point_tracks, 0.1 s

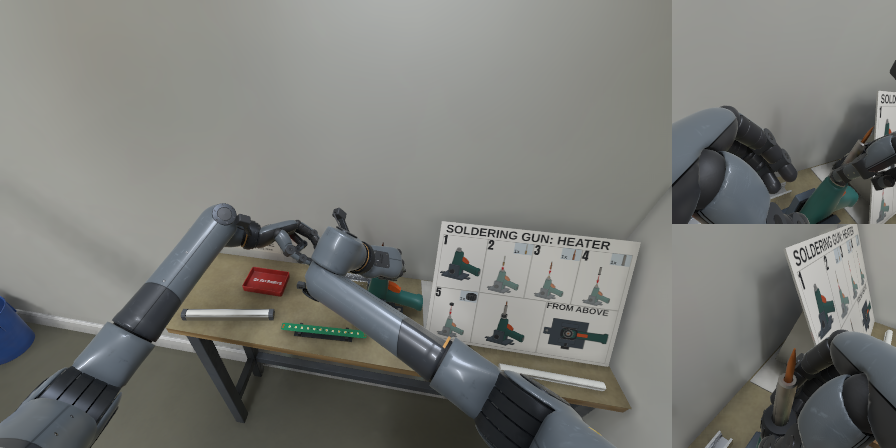R 107 103 727, 0 38 92, 100 0 0, 25, tips 17 25 124, 25 68 125, 6 67 125, -13 40 67. L -54 70 704, 75 66 5, -45 57 -69, 27, tips 17 -25 123, 25 -68 125, 6 -68 124, -13 -41 67. Base. Camera 708, 0 -78 -63
0: (387.2, 250.9, 0.616)
1: (369.8, 265.7, 0.726)
2: (388.4, 265.6, 0.727)
3: (0.017, 0.025, 0.124)
4: (0.025, 0.068, 0.125)
5: (0.006, 0.067, 0.125)
6: (-0.013, 0.040, 0.067)
10: (273.2, 219.4, 0.697)
11: (307.0, 259.5, 0.688)
12: (317.1, 246.6, 0.720)
13: (0.017, -0.025, 0.123)
14: (0.025, -0.068, 0.125)
15: (0.006, -0.068, 0.124)
16: (-0.013, -0.041, 0.067)
base: (0.000, 0.000, 0.000)

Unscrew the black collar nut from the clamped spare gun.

0: (391.5, 250.7, 0.617)
1: (373.3, 266.5, 0.725)
2: (384.6, 265.0, 0.729)
3: (0.018, 0.040, 0.120)
4: (0.024, 0.061, 0.123)
5: (0.006, 0.061, 0.123)
6: (-0.013, 0.040, 0.064)
10: (273.1, 219.4, 0.697)
11: (307.0, 259.5, 0.688)
12: (317.0, 246.6, 0.720)
14: (0.025, -0.069, 0.125)
15: (0.006, -0.069, 0.124)
